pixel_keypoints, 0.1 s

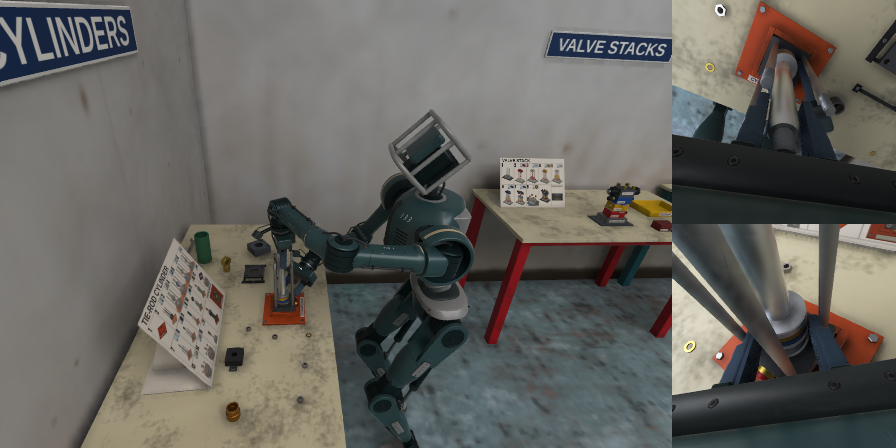R -185 259 1385, -57 74 -35, -77 -34 53, 48. L -186 130 1301, -4 87 49, -34 -48 81, 31. Base. Camera 967, 5 -87 -48

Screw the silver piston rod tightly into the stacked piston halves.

R468566501455610504444600500 L445510499441551495450560504 B500500500
